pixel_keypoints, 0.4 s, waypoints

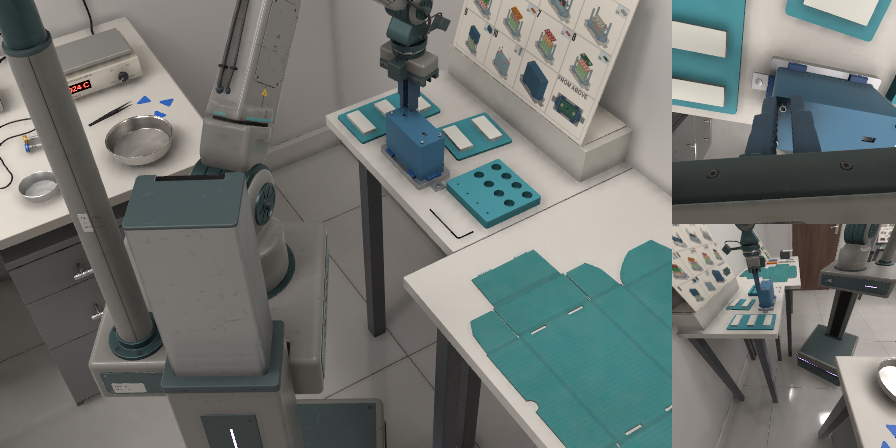R 146 -243 1633, 6 70 71, 71 47 -53, 11. Base. Camera 1899, -6 -71 -70

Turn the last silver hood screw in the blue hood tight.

R570241500564319494578316505 B500500500
